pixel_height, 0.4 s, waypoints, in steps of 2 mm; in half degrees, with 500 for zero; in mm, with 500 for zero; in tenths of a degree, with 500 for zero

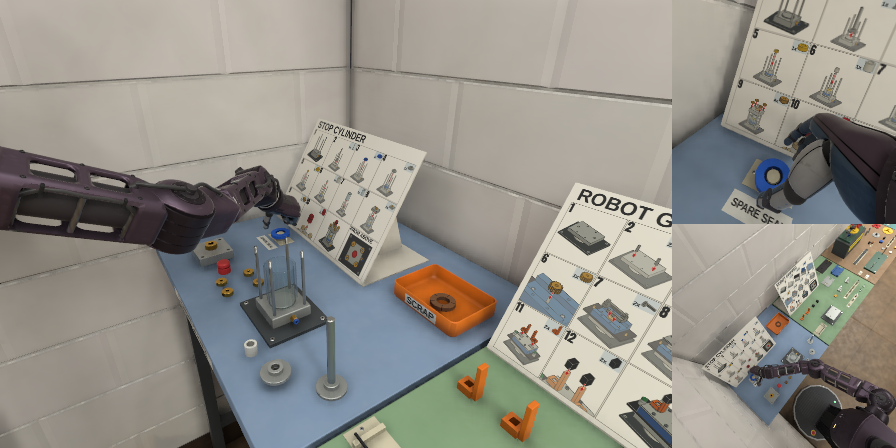R -142 428 901, -26 88 39, 84 0 55, 44, tips 12 1 105, 12 78 105, 6 37 62, -9 34 55, -18 33 50. Base. Camera 1328, 0 44 90, 100 1 0

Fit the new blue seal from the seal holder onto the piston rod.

R280231436500501500501t500499500i500500500m500500500r500500500l500500500 B500500500
